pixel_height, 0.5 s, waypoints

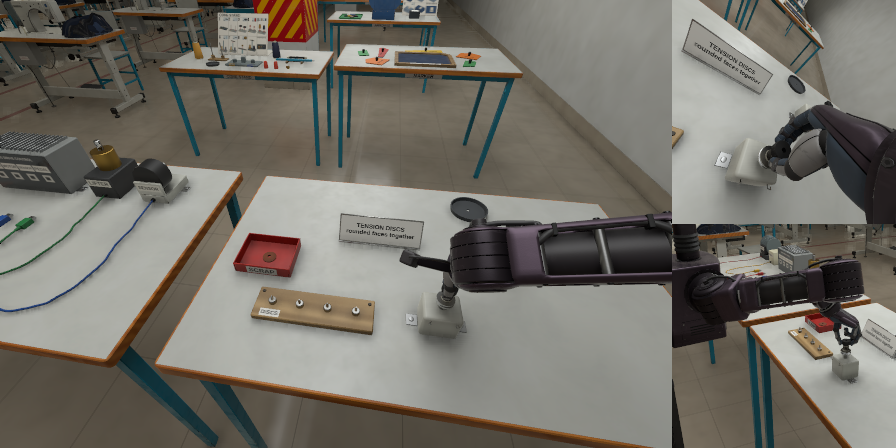R 191 424 308, -1 100 0, 46 1 89, 19, tips 12 24 104, 20 54 105, 6 56 105, -8 34 50, -18 33 45. Base. Camera 539, 0 67 74, 100 0 0

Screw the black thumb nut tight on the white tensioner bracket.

R448287115500618499485t501505499i499497500m499496499r500501498l500501499 B500500500
